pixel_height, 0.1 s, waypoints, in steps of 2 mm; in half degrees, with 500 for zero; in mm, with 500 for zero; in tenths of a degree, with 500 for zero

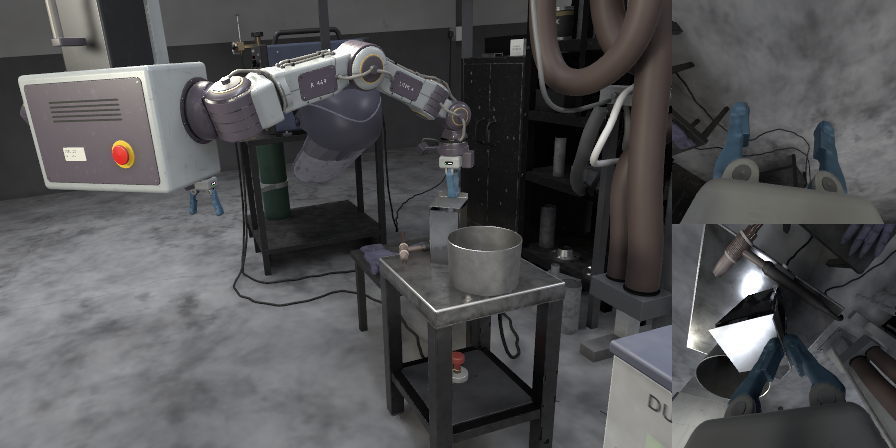R 253 325 1148, 0 100 0, 47 0 88, 0. L -382 375 1312, 0 100 0, -93 0 37, 72. Base. Camera 932, -2 32 95, 100 7 0

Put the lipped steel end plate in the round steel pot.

R458185315501489500499 L205210279 B500500500
